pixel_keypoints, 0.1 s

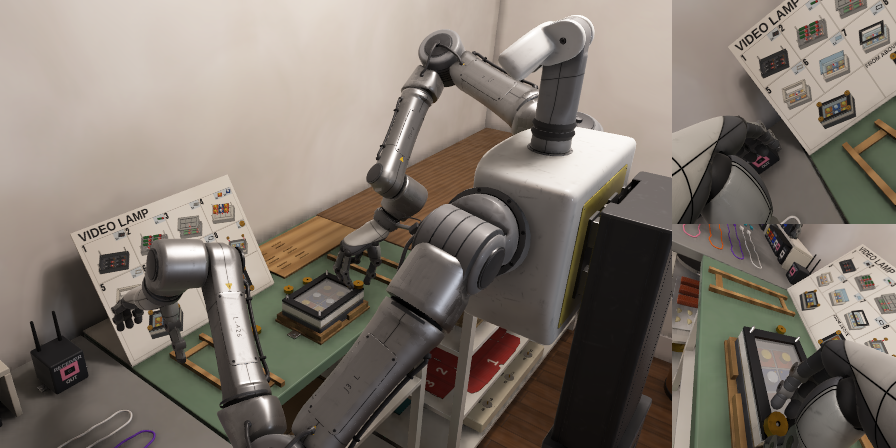R 53 133 1406, -2 89 45, -97 8 -21, 26, tips 15 30 135, 26 72 136, 7 72 135, -11 44 71. L -318 206 1071, 0 89 45, 78 29 -56, 104, tips 7 24 126, 25 -126 126, 7 -126 127, -11 -127 123. Base. Camera 830, 1 -89 -45

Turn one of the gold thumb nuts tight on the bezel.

R523516501529582500514584502t501505500i500494500m500497500r500500500 L314585500t500499500m500501500r500500500 B500500500
